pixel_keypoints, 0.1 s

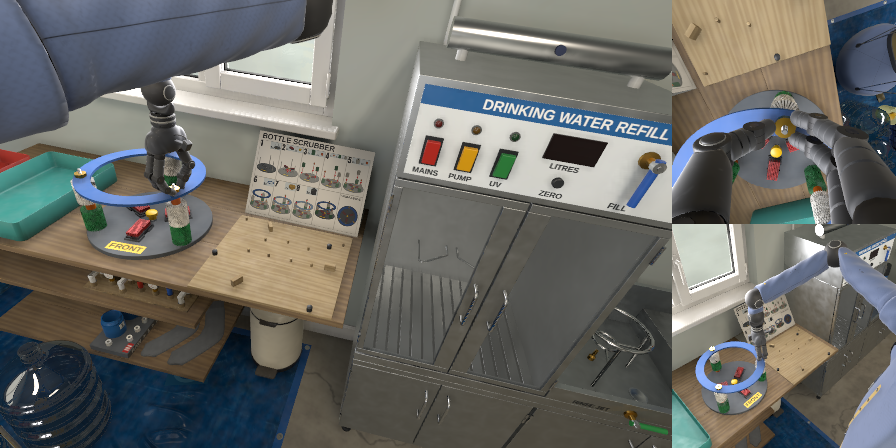R -459 -110 1026, -11 82 56, -52 43 -74, 17, tips 0 -22 176, 15 17 178, -15 17 177. Base. Camera 760, 11 -82 -57

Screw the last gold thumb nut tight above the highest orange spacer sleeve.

R332380499341440491333441506t500507497i500494498m500494498 B500500500
